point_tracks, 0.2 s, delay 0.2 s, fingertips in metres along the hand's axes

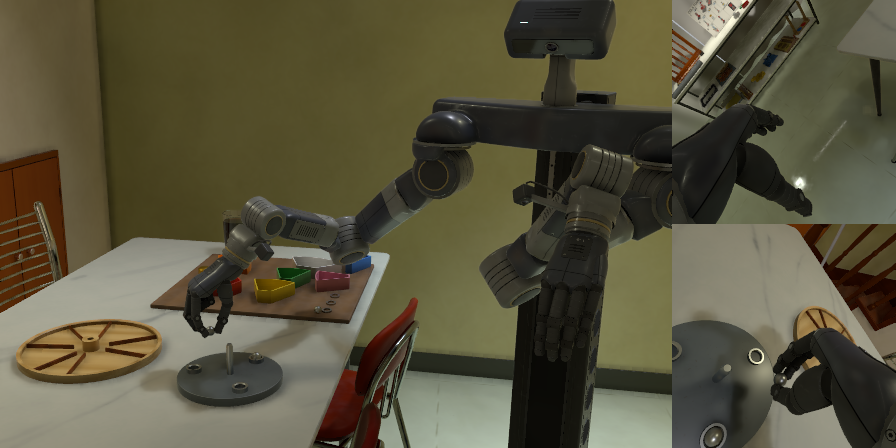R -242 202 1398, 0 97 25, -93 9 -36, 12, tips 15 34 124, 24 61 125, 6 61 125, -11 43 56, -22 42 51. L 302 149 985, -1 97 25, 52 -21 83, 96, tips 15 12 123, 21 -106 124, 4 -106 125, -12 -107 122, -28 -104 102. Base. Camera 627, 1 -97 -25
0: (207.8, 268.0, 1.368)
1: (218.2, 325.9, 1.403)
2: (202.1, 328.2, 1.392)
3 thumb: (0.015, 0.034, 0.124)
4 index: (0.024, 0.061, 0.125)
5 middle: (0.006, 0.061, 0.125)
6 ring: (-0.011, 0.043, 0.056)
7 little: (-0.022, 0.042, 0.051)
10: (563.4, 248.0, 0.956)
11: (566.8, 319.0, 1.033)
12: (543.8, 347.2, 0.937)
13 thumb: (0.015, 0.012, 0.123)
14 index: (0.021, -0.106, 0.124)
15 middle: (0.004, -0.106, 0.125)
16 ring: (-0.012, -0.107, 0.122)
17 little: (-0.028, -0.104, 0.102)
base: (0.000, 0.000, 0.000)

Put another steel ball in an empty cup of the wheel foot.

0: (191.3, 287.3, 1.332)
1: (199.0, 346.8, 1.365)
2: (188.4, 348.3, 1.358)
3 thumb: (0.016, 0.043, 0.121)
4 index: (0.023, 0.056, 0.123)
5 middle: (0.006, 0.056, 0.123)
7 little: (-0.021, 0.042, 0.051)
10: (563.4, 248.1, 0.956)
11: (566.7, 319.1, 1.033)
12: (543.8, 347.3, 0.937)
